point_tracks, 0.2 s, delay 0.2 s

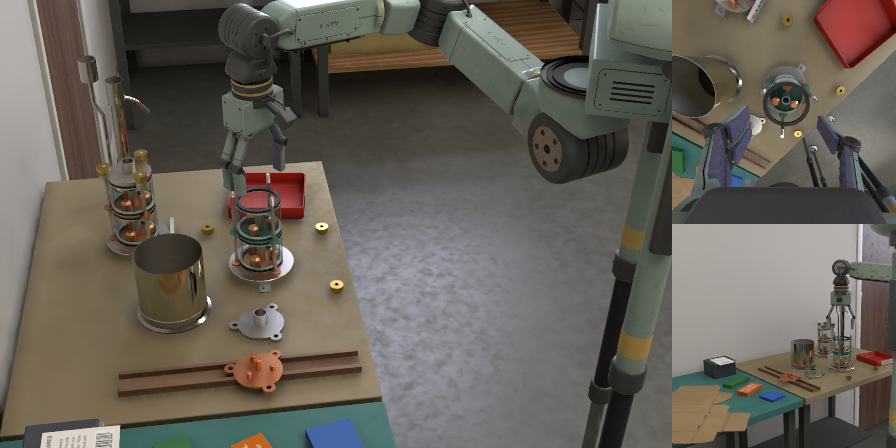R -127 -81 1583, 0 83 56, 69 -41 60, 84. Base. Camera 1026, 0 -82 -57
0: (252.4, 106.4, 1.515)
1: (232.2, 185.2, 1.551)
2: (279.4, 160.6, 1.614)
base: (0.000, 0.000, 0.000)

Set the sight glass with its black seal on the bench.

0: (253.1, 133.5, 1.549)
1: (233.6, 210.0, 1.585)
2: (279.3, 184.8, 1.648)
